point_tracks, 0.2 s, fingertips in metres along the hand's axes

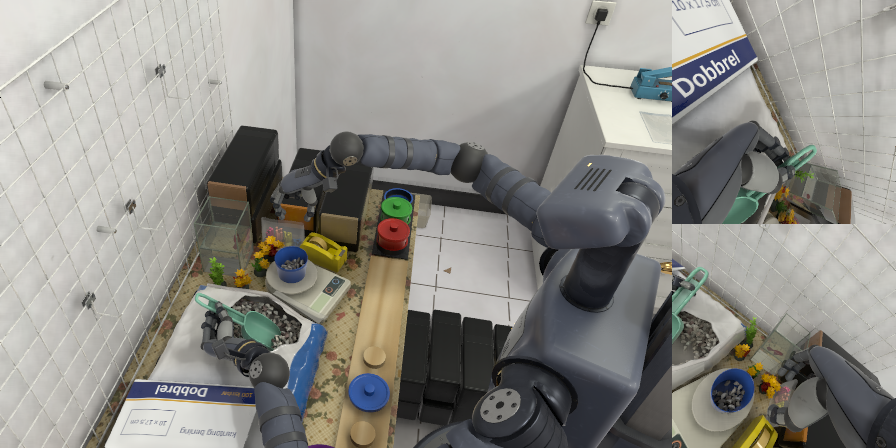R -98 -22 1293, -8 75 66, -99 -16 6, 44, tips 15 17 124, 24 76 125, 6 77 125, -9 40 66, -21 39 60. L -251 181 1145, -21 -72 66, 78 -53 -34, 0, tips 17 -39 124, 20 -53 125, 5 -51 125, -11 -48 118, -28 -48 109. Base. Camera 1044, 3 -74 -67
0: (295.3, 172.6, 1.215)
1: (306.9, 215.7, 1.292)
2: (280.4, 211.5, 1.295)
3 thumb: (0.015, 0.017, 0.124)
4 index: (0.024, 0.076, 0.125)
5 middle: (0.006, 0.077, 0.125)
6 ring: (-0.009, 0.040, 0.066)
7 little: (-0.021, 0.039, 0.060)
10: (219.2, 359.5, 1.065)
11: (218.8, 306.6, 1.141)
12: (212.1, 311.2, 1.148)
13 thumb: (0.017, -0.039, 0.124)
14 index: (0.020, -0.053, 0.125)
15 middle: (0.005, -0.051, 0.125)
16 ring: (-0.011, -0.048, 0.118)
17 little: (-0.028, -0.048, 0.109)
base: (0.000, 0.000, 0.000)

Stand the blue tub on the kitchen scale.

0: (295.9, 172.6, 1.214)
1: (307.4, 215.7, 1.291)
2: (280.8, 211.4, 1.295)
4 index: (0.024, 0.075, 0.125)
6 ring: (-0.010, 0.041, 0.066)
7 little: (-0.021, 0.039, 0.059)
10: (228.0, 361.4, 1.077)
11: (226.0, 309.1, 1.153)
12: (219.9, 313.9, 1.161)
13 thumb: (0.020, -0.071, 0.108)
14 index: (0.019, -0.035, 0.117)
15 middle: (0.005, -0.041, 0.121)
16 ring: (-0.012, -0.051, 0.120)
17 little: (-0.027, -0.048, 0.109)
base: (0.000, 0.000, 0.002)
